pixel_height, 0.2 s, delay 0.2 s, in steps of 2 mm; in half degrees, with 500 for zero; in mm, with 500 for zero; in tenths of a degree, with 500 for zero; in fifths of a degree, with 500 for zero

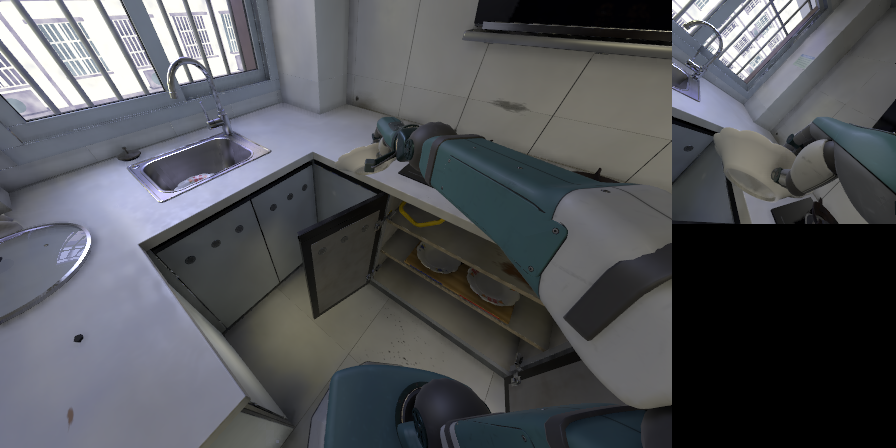R 109 282 530, -6 85 53, -10 -53 84, 0, tips 14 40 122, 24 54 124, 5 56 124. Base. Head 6 46. Camera 1272, 0 72 70, 100 0 0

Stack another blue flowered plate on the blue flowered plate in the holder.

R378151496500500500500t503513495i497489495m500491495 B410509377 E499500
